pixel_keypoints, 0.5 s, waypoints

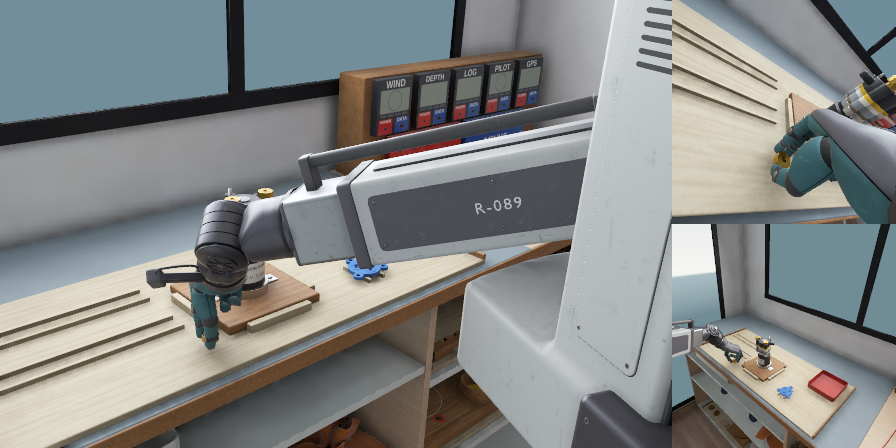R -184 159 1003, -3 92 39, -31 -38 87, 16, tips 15 32 122, 24 62 122, 6 65 123, -8 28 64, -17 31 56. Base. Camera 572, 3 -92 -38

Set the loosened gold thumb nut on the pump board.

R369565506374681511371669499t501508497i499496499m500493497r500500499l500500501 B500500500
